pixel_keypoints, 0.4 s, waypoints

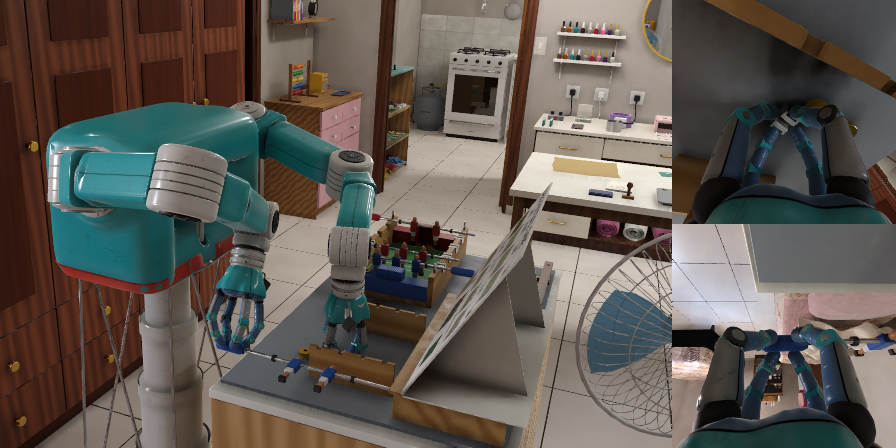R -177 197 1164, -18 97 -19, 46 -9 -88, 21, tips 0 -19 121, 20 0 123, 0 16 123, -15 0 122. L 16 240 1282, -4 94 33, -69 22 -69, 23, tips 0 18 123, 17 0 124, 0 -18 123, -19 0 123. Base. Camera 675, 4 -94 -33

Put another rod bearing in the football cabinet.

R409569500392671494398673506t500523486i463500472m500464471r533500473 L510604500504694506511688494t500494500i495500500m500507500r507500500 B500500500
